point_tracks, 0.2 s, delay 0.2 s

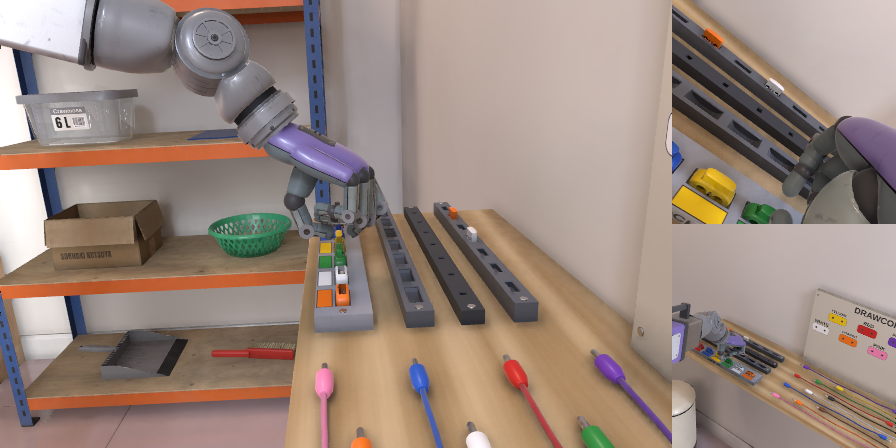R 5 19 564, 7 96 28, 100 -5 -8, 0, tips 18 34 104, 19 62 105, 6 36 86, -9 31 78, -18 32 70. Base. Camera 212, -5 -96 -28
0: (331.5, 128.3, 0.531)
1: (330.3, 241.4, 0.565)
2: (348.9, 240.5, 0.563)
3: (0.018, 0.034, 0.104)
4: (0.019, 0.062, 0.105)
5: (0.006, 0.036, 0.086)
6: (-0.009, 0.031, 0.078)
7: (-0.018, 0.032, 0.070)
base: (0.000, 0.000, 0.000)

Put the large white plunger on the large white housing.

0: (407.2, 116.8, 0.552)
1: (401.6, 226.4, 0.586)
2: (419.6, 225.5, 0.585)
3: (0.018, 0.035, 0.104)
5: (0.006, 0.036, 0.087)
6: (-0.009, 0.031, 0.077)
